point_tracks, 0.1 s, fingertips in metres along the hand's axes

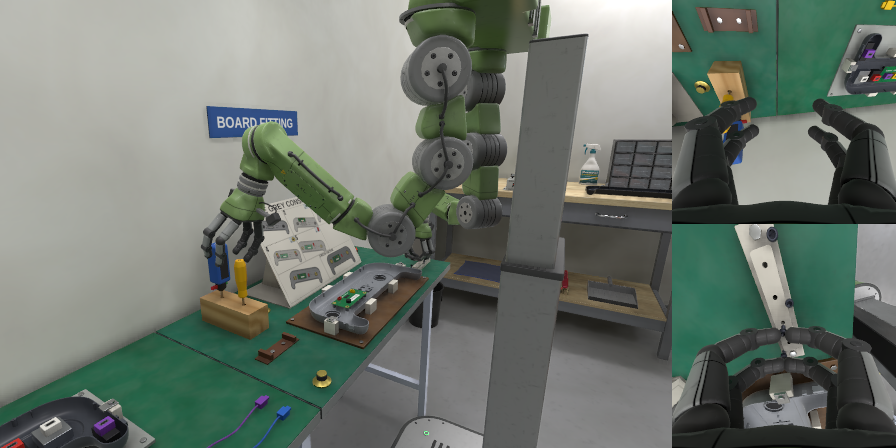R 304 138 1383, -5 98 20, 69 17 -70, 3, tips 18 -10 130, 18 9 131, -18 6 130, -18 -6 130. L -232 66 792, -37 90 25, -50 3 -87, 62, tips 18 39 147, 18 -39 147, -18 -39 147, -18 39 147. Base. Camera 519, -1 -97 -25
0: (418.2, 228.5, 1.360)
1: (412.6, 258.7, 1.392)
2: (417.8, 260.2, 1.375)
3 thumb: (0.018, -0.010, 0.130)
4 index: (0.018, 0.009, 0.131)
5 middle: (-0.018, 0.006, 0.130)
6 ring: (-0.018, -0.006, 0.130)
10: (245.2, 203.0, 0.762)
11: (213.3, 255.4, 0.756)
12: (241.8, 251.4, 0.827)
13 thumb: (0.018, 0.039, 0.147)
14 index: (0.018, -0.039, 0.147)
15 middle: (-0.018, -0.039, 0.147)
16 ring: (-0.018, 0.039, 0.147)
base: (0.000, 0.000, 0.000)

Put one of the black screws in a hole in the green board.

0: (415.9, 224.1, 1.343)
1: (410.6, 254.9, 1.373)
2: (415.4, 256.0, 1.360)
3 thumb: (0.018, -0.006, 0.128)
4 index: (0.018, 0.004, 0.128)
5 middle: (-0.018, 0.003, 0.128)
6 ring: (-0.018, -0.004, 0.128)
10: (245.1, 203.0, 0.762)
11: (213.1, 255.4, 0.756)
12: (241.9, 251.4, 0.828)
